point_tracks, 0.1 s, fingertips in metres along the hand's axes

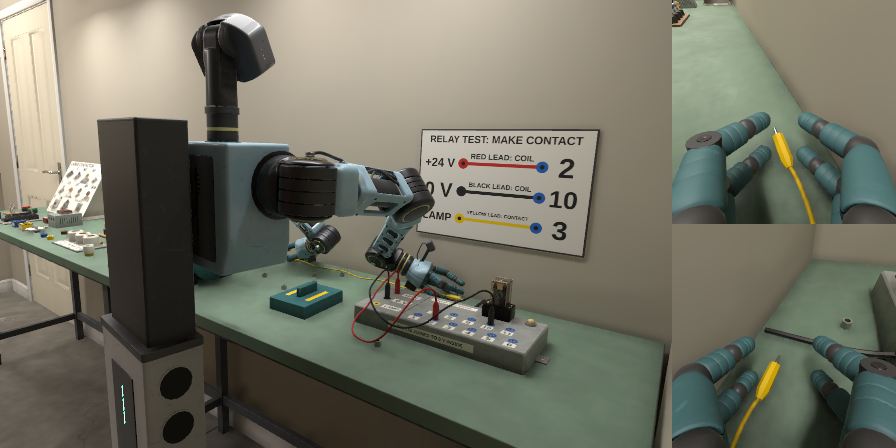R 311 177 1160, 86 47 -19, -30 17 -94, 51, tips 19 -34 131, 19 34 131, -19 34 131, -19 -34 131. L -138 100 1517, -49 24 84, 85 -8 52, 24, tips 19 20 131, 19 -20 131, -19 -20 131, -19 20 131. Base. Camera 413, 2 -98 -19
0: (413.1, 268.7, 1.183)
1: (455.2, 286.9, 1.194)
2: (453.9, 295.6, 1.127)
3 thumb: (0.019, -0.034, 0.131)
4 index: (0.019, 0.034, 0.131)
5 middle: (-0.019, 0.034, 0.131)
6 ring: (-0.019, -0.034, 0.131)
10: (310.2, 245.2, 1.417)
11: (300.3, 251.6, 1.528)
12: (288.7, 253.1, 1.505)
13 thumb: (0.019, 0.020, 0.131)
14 index: (0.019, -0.020, 0.131)
15 middle: (-0.019, -0.020, 0.131)
16 ring: (-0.019, 0.020, 0.131)
base: (0.000, 0.000, 0.000)

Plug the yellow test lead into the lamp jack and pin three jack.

0: (413.1, 268.6, 1.183)
1: (455.2, 286.8, 1.194)
2: (453.9, 295.5, 1.127)
10: (310.4, 246.1, 1.417)
11: (300.4, 252.4, 1.529)
12: (288.8, 253.9, 1.506)
